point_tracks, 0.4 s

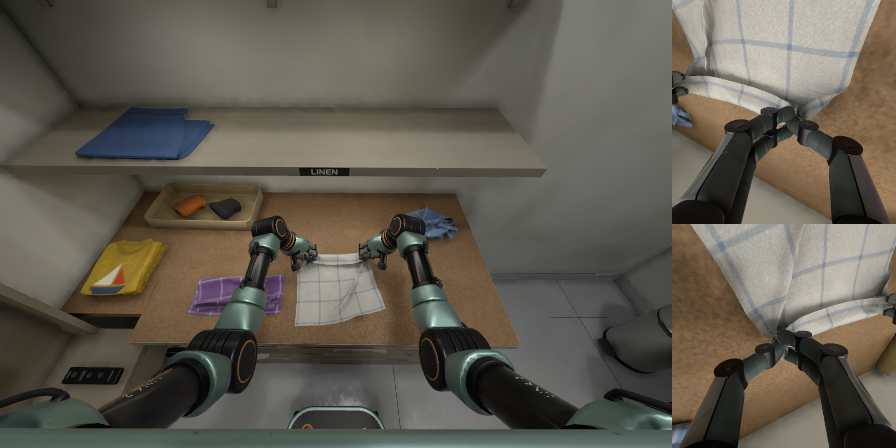R 101 108 862, -37 41 83, -92 -27 -27, 0, tips 0 -7 145, 12 1 145, -12 5 146. L -85 111 862, 38 40 83, -91 29 28, 0, tips 0 11 143, 12 3 144, -12 4 144. Base. Head 0 50. Camera 1593, 0 -64 -77
0: (383.4, 242.6, 0.762)
1: (367.4, 255.5, 0.865)
2: (362.1, 254.1, 0.859)
3: (0.000, -0.007, 0.145)
4: (0.012, 0.001, 0.145)
5: (-0.012, 0.005, 0.146)
10: (291.6, 243.9, 0.762)
11: (307.6, 256.3, 0.865)
12: (312.8, 254.8, 0.859)
13: (0.000, 0.011, 0.143)
14: (0.012, 0.003, 0.144)
15: (-0.012, 0.004, 0.144)
base: (0.000, 0.000, 0.000)
head: (0.002, 0.871)

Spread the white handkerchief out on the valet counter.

0: (384.7, 246.0, 0.748)
1: (368.4, 260.8, 0.847)
2: (363.1, 259.3, 0.842)
3: (0.000, 0.018, 0.130)
4: (0.012, -0.015, 0.136)
5: (-0.012, -0.014, 0.136)
10: (290.2, 248.2, 0.747)
11: (307.0, 262.3, 0.846)
12: (312.2, 260.6, 0.840)
13: (0.000, -0.007, 0.133)
14: (0.012, 0.016, 0.136)
15: (-0.012, 0.019, 0.135)
